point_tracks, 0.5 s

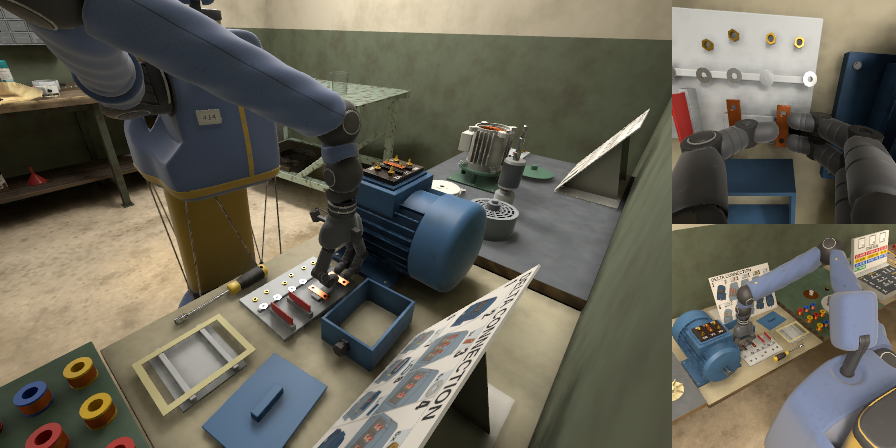R 7 128 783, -3 86 51, 68 -36 64, 9, tips 0 -18 159, 15 13 160, -15 13 160. Camera 534, 2 -86 -51
0: (339.7, 234.3, 0.722)
1: (333.7, 279.9, 0.774)
2: (341.9, 274.3, 0.792)
3: (0.000, -0.018, 0.159)
4: (0.015, 0.013, 0.160)
5: (-0.015, 0.013, 0.160)

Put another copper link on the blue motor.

0: (334.5, 205.2, 0.669)
1: (329.9, 255.4, 0.724)
2: (336.1, 251.6, 0.737)
3: (0.000, -0.013, 0.157)
4: (0.015, 0.010, 0.158)
5: (-0.015, 0.009, 0.158)
